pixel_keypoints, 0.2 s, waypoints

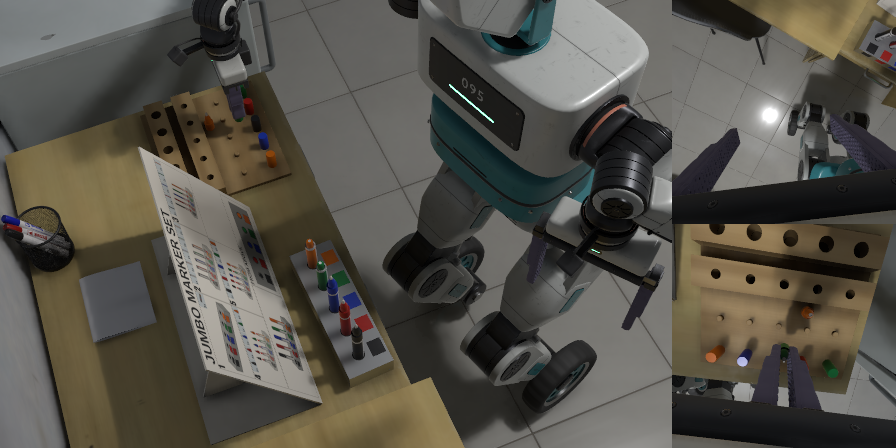R -193 -225 1745, 6 54 84, -35 -78 52, 11. L 333 97 1219, 6 54 84, -84 -43 33, 128. Base. Camera 1398, -6 -54 -84

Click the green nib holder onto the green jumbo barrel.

R399282476410351478407340475 B500500500
